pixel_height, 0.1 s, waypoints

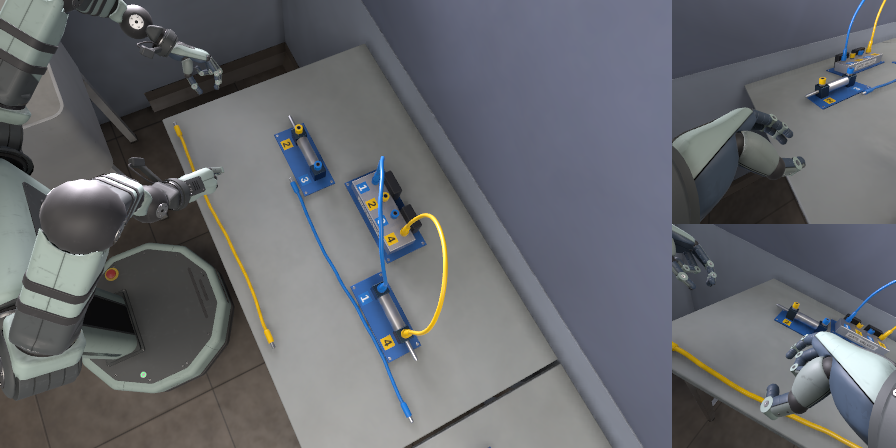R -265 927 409, -19 89 41, 91 1 41, 28, tips 13 12 91, 13 68 92, 5 37 62, -8 34 55. L -276 933 659, 24 77 -58, -92 0 -39, 29, tips 13 -19 105, 20 -60 105, 5 -60 105, -9 -34 55. Base. Camera 1009, 4 95 31, 100 -5 0

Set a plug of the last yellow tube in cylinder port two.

R193178066501494500493t501507499i501494498m500500498r500500500 L201091060494508497499t500500500i500500500m500500500r500500500 B500500500
